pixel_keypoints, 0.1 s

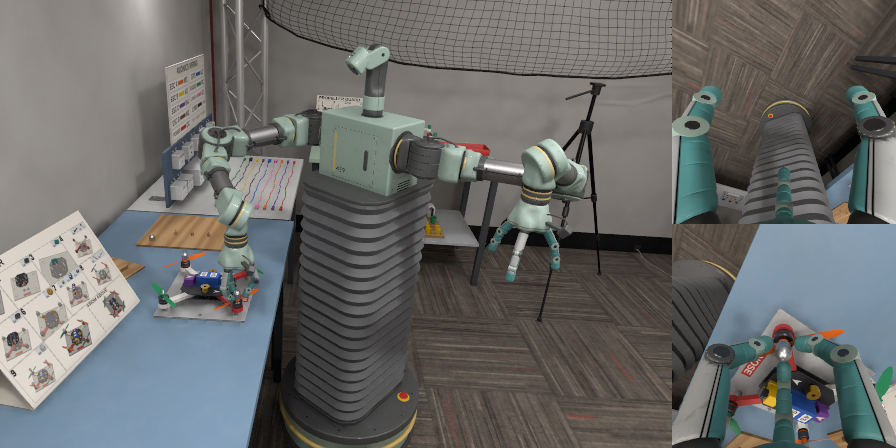R -270 187 1330, -7 91 41, -99 -4 -10, 29, tips 0 -23 147, 19 11 147, -20 11 146. L 418 86 1115, -7 91 41, -52 32 -79, 142, tips 0 82 147, 71 -41 147, -71 -41 147. Base. Camera 810, 6 -91 -41

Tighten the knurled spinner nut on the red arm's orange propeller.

R400543500406597508394605491t500502500i499499500m500500501 L693482500 B500500500
